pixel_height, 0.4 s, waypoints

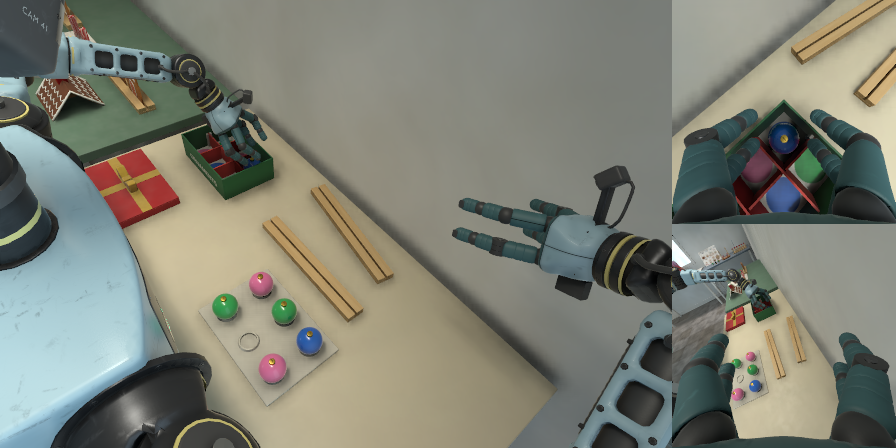R 244 388 362, -45 46 77, 89 30 35, 112, tips 19 -66 131, 19 66 131, -19 66 131, -19 -66 131. L -149 653 801, 58 82 -6, -10 0 -99, 54, tips 19 35 131, 19 -35 131, -19 -36 131, -19 36 132. Base. Camera 743, 6 75 66, 100 -7 0

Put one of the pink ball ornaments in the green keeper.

R503219356 L275143118500509501501t500500500i500499500m500500500r500500500 B500500500
